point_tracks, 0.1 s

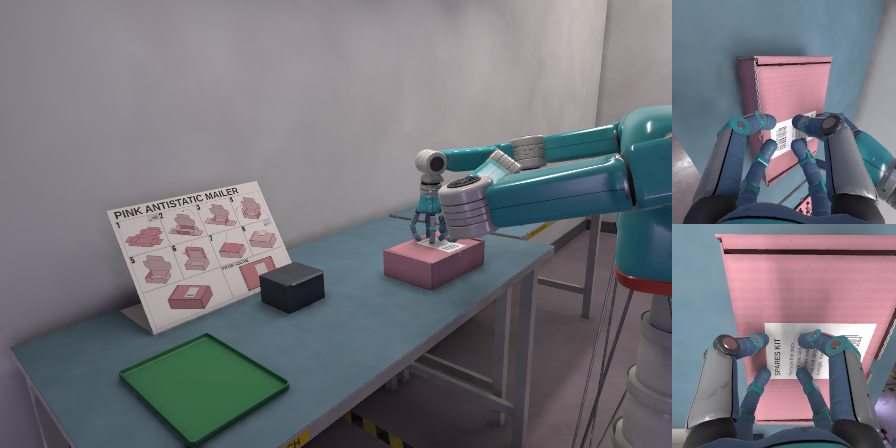R 271 37 1286, 5 96 26, -5 27 -96, 46, tips 0 -31 124, 29 0 123, 0 29 123, -31 0 123. L 293 22 1146, -36 67 65, -93 -35 -15, 28, tips 0 21 123, 20 0 123, 0 -20 123, -20 0 123. Base. Camera 1282, -5 -96 -27
0: (429.6, 194.9, 1.255)
1: (427.6, 232.6, 1.318)
2: (431.0, 239.4, 1.254)
3: (0.000, -0.031, 0.124)
4: (0.029, 0.000, 0.123)
5: (0.000, 0.029, 0.123)
6: (-0.031, 0.000, 0.123)
10: (476.1, 198.1, 1.068)
11: (441.4, 228.2, 1.142)
12: (458.0, 234.7, 1.150)
13: (0.000, 0.021, 0.123)
14: (0.020, 0.000, 0.123)
15: (0.000, -0.020, 0.123)
16: (-0.020, 0.000, 0.123)
base: (0.000, 0.000, 0.000)

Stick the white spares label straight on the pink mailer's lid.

0: (429.8, 197.6, 1.256)
1: (427.9, 235.2, 1.318)
2: (431.3, 242.0, 1.255)
3: (0.000, -0.029, 0.124)
6: (-0.030, 0.000, 0.124)
10: (461.9, 192.5, 1.043)
11: (429.6, 226.9, 1.113)
12: (448.2, 233.0, 1.118)
13: (0.000, 0.022, 0.123)
14: (0.022, 0.000, 0.123)
15: (0.000, -0.022, 0.123)
16: (-0.022, 0.000, 0.123)
base: (0.000, 0.000, 0.001)
